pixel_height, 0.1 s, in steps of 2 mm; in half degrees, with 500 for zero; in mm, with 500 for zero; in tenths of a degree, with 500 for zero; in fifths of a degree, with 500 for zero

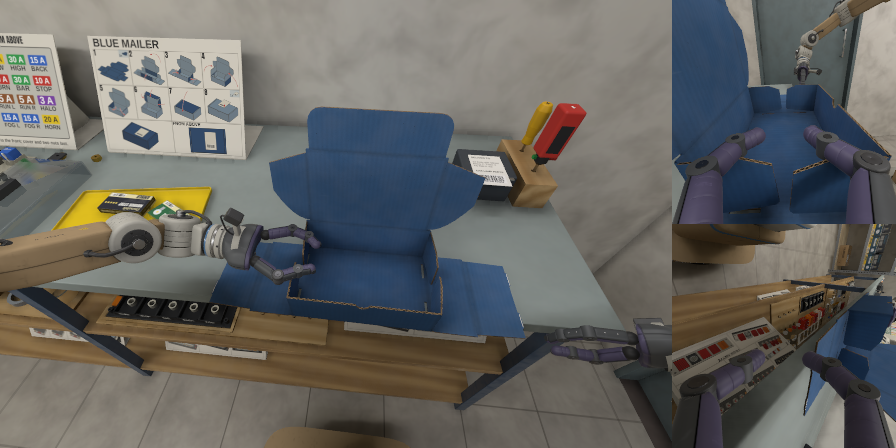R 376 501 187, -79 57 23, -57 -82 7, 36, tips 0 -27 146, 0 26 147. L -46 415 310, 99 9 -12, -12 0 -99, 37, tips 0 27 146, 0 -26 146. Base. Head 6 47. Camera 1344, 0 73 68, 100 0 0

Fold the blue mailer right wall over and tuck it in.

R538344408500500500501t500500500i500501500 L309257461499500500506t500503500i500497500 B500500500 E500500
